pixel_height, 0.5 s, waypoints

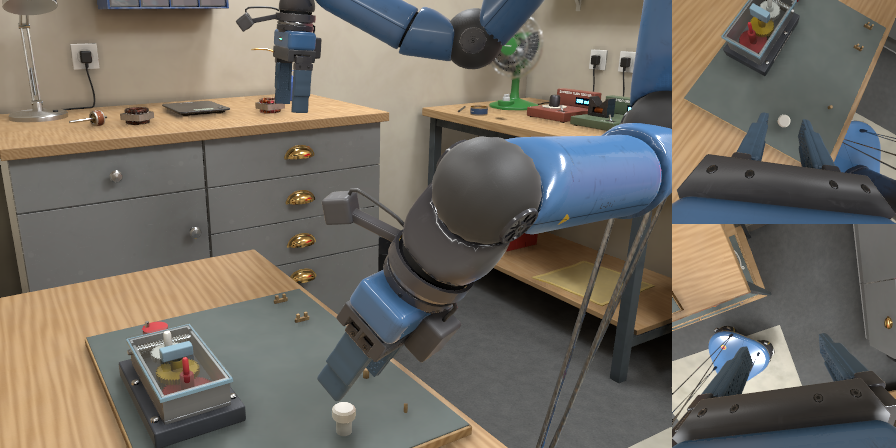R -82 160 1188, -8 100 0, -36 -3 93, 94. L 15 312 522, -40 85 35, 66 0 75, 44. Base. Camera 400, 0 31 95, 100 1 0

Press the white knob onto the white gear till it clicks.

R290100240500500500500 L362372085500499499500
